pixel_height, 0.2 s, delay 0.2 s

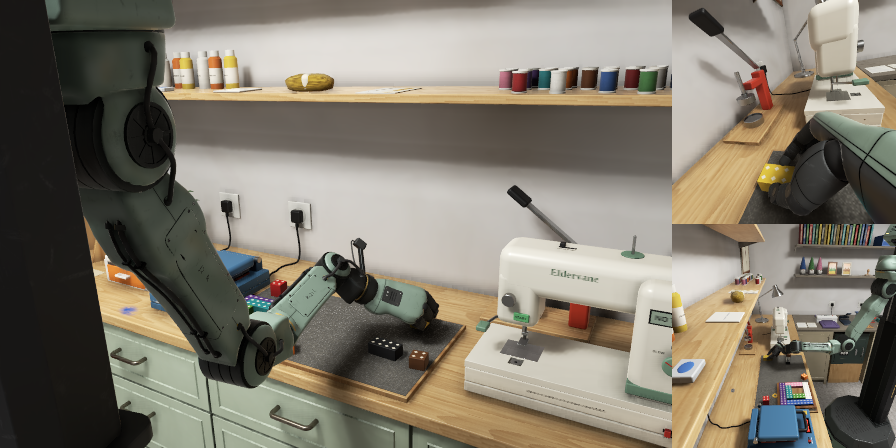R 173 579 1164, 40 68 62, 85 -2 -53, 14, tips 19 33 149, 21 80 150, 8 52 83, -13 49 73. Base. Camera 632, -1 29 96, 100 4 0

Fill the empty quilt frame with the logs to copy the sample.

R386302078500464502486t501510498i501489497m500500495r500501496
